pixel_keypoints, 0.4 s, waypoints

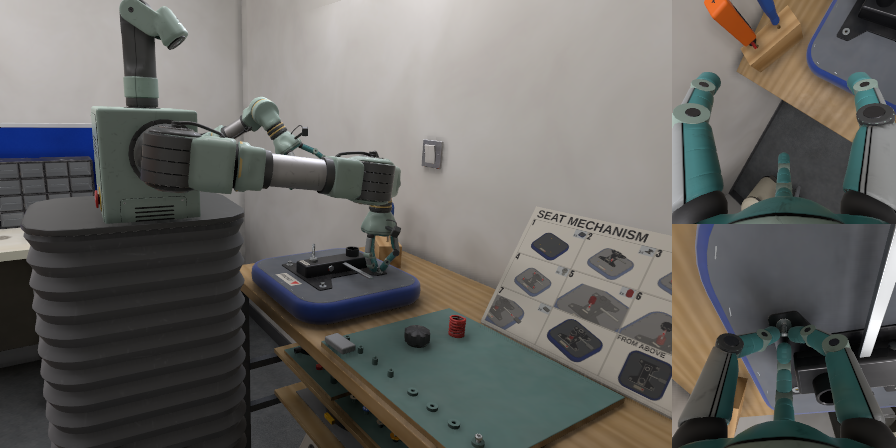R 110 110 1271, -3 97 23, -99 -6 14, 12, tips 0 -14 146, 12 7 146, -11 7 146. L -90 -154 1510, 56 81 16, -4 22 -97, 142, tips 0 82 147, 71 -41 147, -71 -41 147. Base. Camera 479, 3 -97 -24

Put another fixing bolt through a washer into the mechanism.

R543495493545560500536558499t500501500i499499500m501500500 L449379500 B500500500
